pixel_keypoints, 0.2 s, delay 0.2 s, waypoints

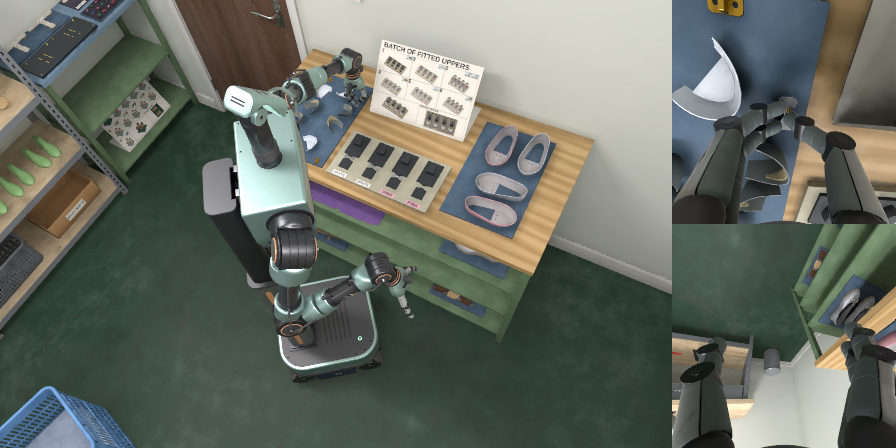R 235 213 1651, 49 38 79, 8 -92 39, 126, tips 0 -75 146, 12 74 147, -12 74 147. L 90 -528 2252, 14 49 86, 88 33 -33, 0, tips 0 8 145, 12 -7 146, -12 -9 146. Base. Camera 1726, -14 -49 -86

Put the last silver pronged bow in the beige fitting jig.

R558583500 L517284499523316498517313500t500493497i500505498m500507498 B500500500
